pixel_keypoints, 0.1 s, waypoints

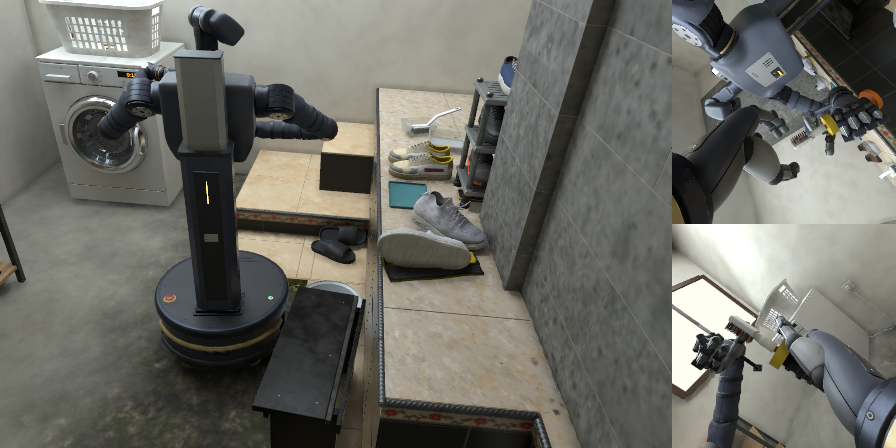R -541 -482 2064, -98 -11 -14, -4 -63 78, 0, tips 66 96 78, 21 47 90, 5 41 84, -11 40 80, -29 45 72. L -559 -575 2019, 97 -6 24, -24 -50 83, 50, tips 15 -14 124, 23 -79 125, 6 -79 125, -10 -40 66, -22 -39 60. Base. Camera 1564, 6 -85 -53

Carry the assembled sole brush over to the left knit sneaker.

R399332500369327500370324500t498499503i500498496m500499493r500500495l500501499 L331287500362285498362291503t500499500i500500500m500500500r500500500l500500500 B517500520
